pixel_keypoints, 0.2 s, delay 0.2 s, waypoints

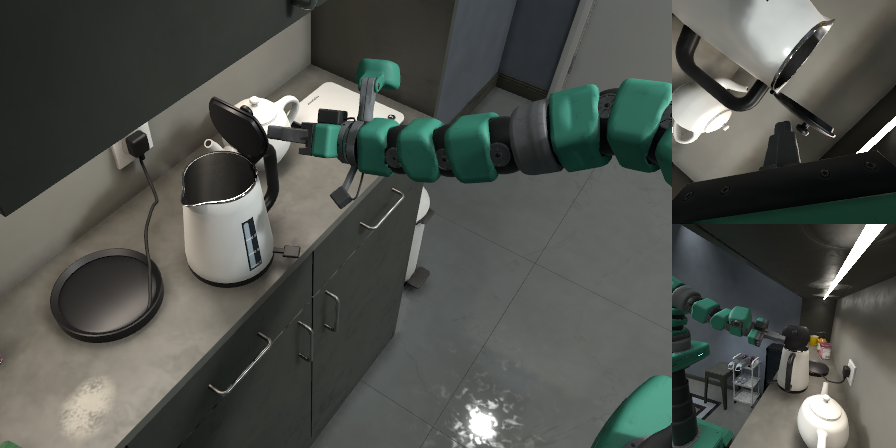R -93 -143 976, -89 -18 41, -44 12 -89, 0. Camera 882, 3 -67 -74

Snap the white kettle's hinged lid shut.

R475398447411392458404393458
